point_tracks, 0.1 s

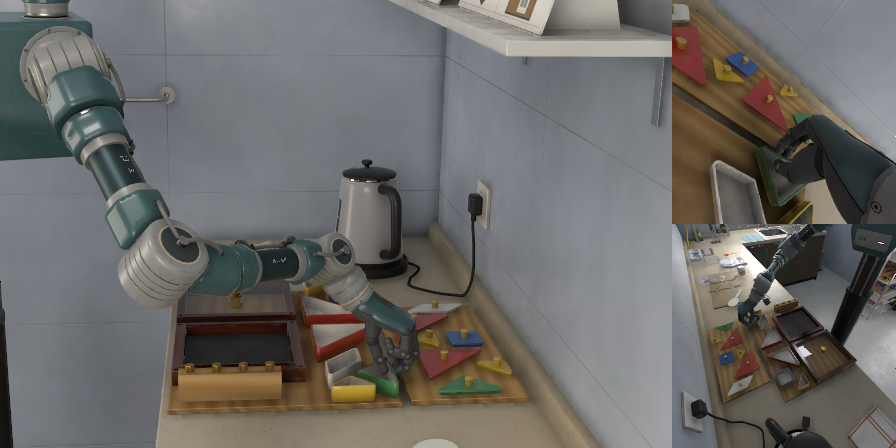R 89 235 1771, 1 96 27, 100 -4 9, 4, tips 15 37 124, 24 56 126, 6 57 125, -10 40 66, -21 39 60. Base. Camera 744, 2 -96 -27
0: (389.2, 296.6, 1.739)
1: (381.9, 365.7, 1.770)
2: (396.5, 364.9, 1.772)
3: (0.015, 0.037, 0.124)
4: (0.024, 0.056, 0.126)
5: (0.006, 0.057, 0.125)
6: (-0.010, 0.040, 0.066)
7: (-0.021, 0.039, 0.060)
base: (0.000, 0.000, 0.000)

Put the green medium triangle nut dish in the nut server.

0: (389.2, 296.6, 1.739)
1: (383.1, 365.6, 1.770)
2: (395.1, 365.0, 1.772)
3: (0.015, 0.041, 0.124)
4: (0.024, 0.051, 0.126)
5: (0.006, 0.052, 0.125)
